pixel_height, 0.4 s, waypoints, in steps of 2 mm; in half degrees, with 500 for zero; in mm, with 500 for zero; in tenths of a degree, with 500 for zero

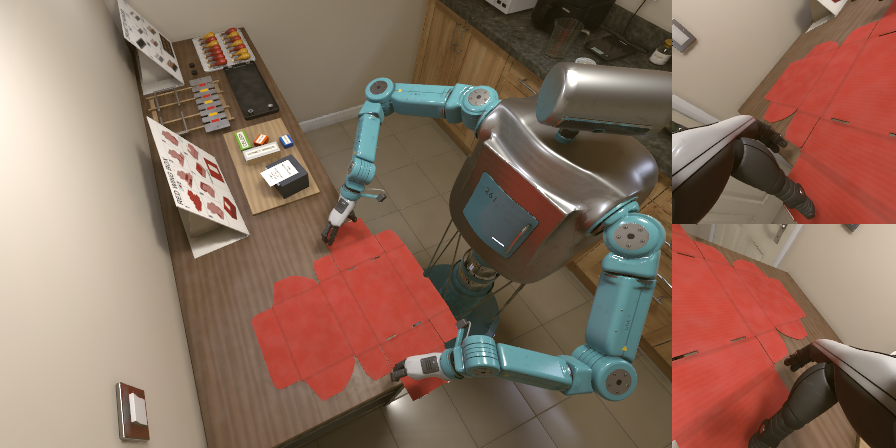R 13 961 625, 5 100 4, -72 6 -70, 96, tips 15 -12 123, 21 106 124, 4 107 125. L 196 963 189, 1 100 1, 100 -1 9, 80, tips 15 1 126, 21 -93 126, 4 -94 125. Base. Camera 1897, -1 83 56, 100 1 0

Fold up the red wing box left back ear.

R359249470498474501500t500500500i500500500m500499500 L402372467501537529474t500487499i500516499m500514500 B500500500
